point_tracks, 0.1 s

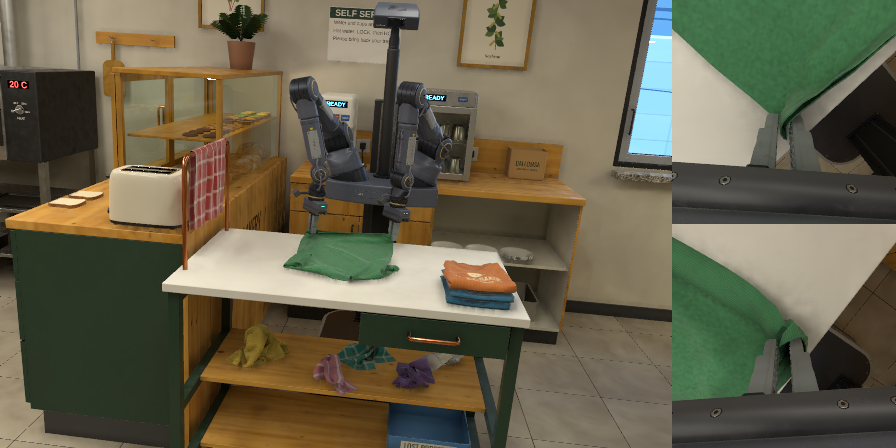R -93 23 2299, -13 97 22, -52 -26 81, 11. L 217 50 2269, -13 97 22, -52 -26 81, 11. Base. Camera 1452, 6 -96 -27
0: (315.0, 198.7, 2.272)
1: (313.1, 229.9, 2.286)
2: (309.2, 227.8, 2.311)
10: (396.5, 205.7, 2.243)
11: (389.2, 235.0, 2.282)
12: (394.0, 237.2, 2.257)
base: (0.000, 0.000, 0.000)

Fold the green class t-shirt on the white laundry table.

0: (315.7, 198.6, 2.273)
1: (314.0, 230.0, 2.285)
2: (309.4, 227.5, 2.314)
10: (396.4, 205.5, 2.244)
11: (388.6, 234.6, 2.285)
12: (394.3, 237.3, 2.256)
